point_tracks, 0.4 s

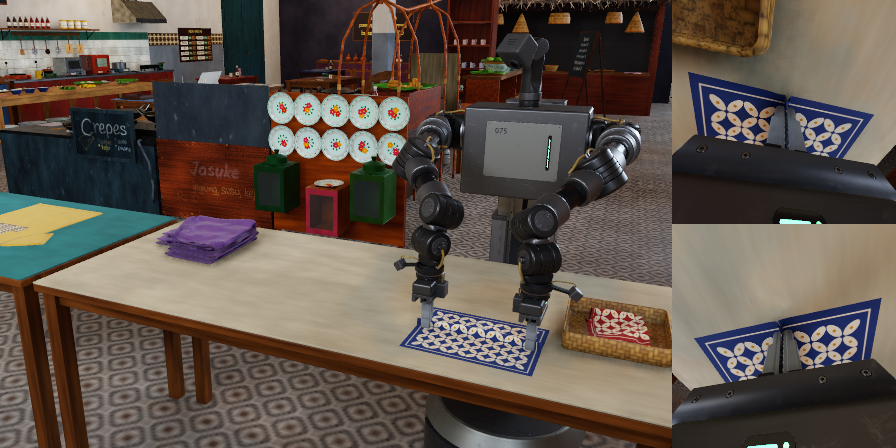R 225 243 1522, 0 96 29, 45 -26 85, 2. L 447 276 1415, 0 96 29, -45 26 -86, 2. Base. Camera 689, 0 -96 -29
0: (428.0, 275.9, 1.488)
1: (424.5, 323.0, 1.513)
2: (427.3, 319.5, 1.532)
10: (534.3, 294.6, 1.381)
11: (528.6, 344.9, 1.406)
12: (530.2, 340.9, 1.425)
base: (0.000, 0.000, 0.000)

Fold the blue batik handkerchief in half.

0: (428.4, 266.0, 1.479)
1: (424.8, 313.3, 1.506)
2: (427.5, 310.2, 1.523)
10: (535.4, 284.2, 1.373)
11: (529.7, 334.8, 1.399)
12: (531.3, 331.2, 1.417)
